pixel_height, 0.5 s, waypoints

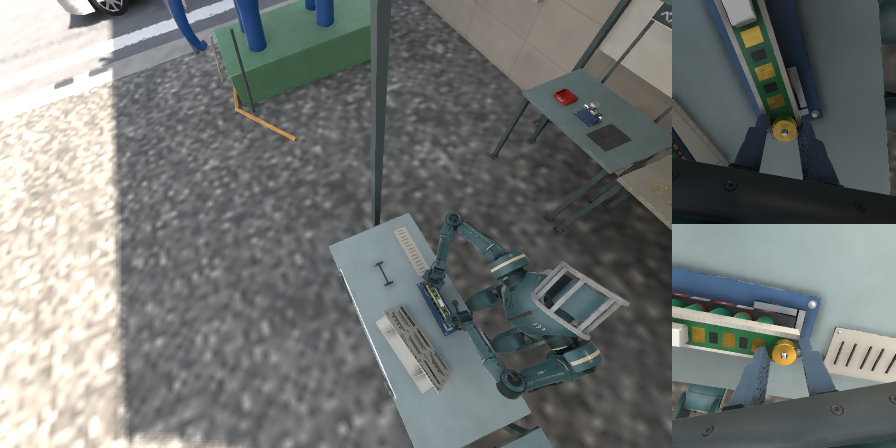R 350 1646 395, 0 100 0, -72 0 69, 32. L 436 1646 181, 0 100 1, 99 0 -16, 32. Base. Camera 1743, -11 89 44, 99 12 0

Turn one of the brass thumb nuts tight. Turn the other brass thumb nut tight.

R429283097500546500482 L452322098500547500482 B500500500
